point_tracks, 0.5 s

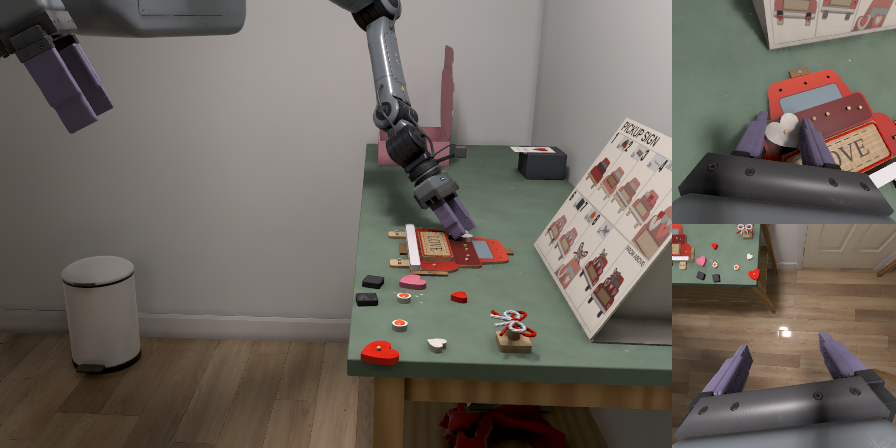R -249 -115 684, 43 84 33, 16 28 -95, 94. L 261 9 1407, 55 83 -9, -52 25 -82, 46. Camera 456, 0 -95 -30
0: (17.4, -5.7, 0.645)
1: (96.5, 101.6, 0.738)
2: (75.8, 115.7, 0.630)
10: (429.1, 179.4, 1.418)
11: (455.7, 231.5, 1.380)
12: (467.3, 223.4, 1.434)

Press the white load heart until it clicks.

0: (17.3, -5.8, 0.644)
1: (96.5, 101.6, 0.737)
2: (75.8, 115.7, 0.630)
10: (429.2, 175.1, 1.415)
11: (454.5, 228.2, 1.371)
12: (468.8, 218.4, 1.437)
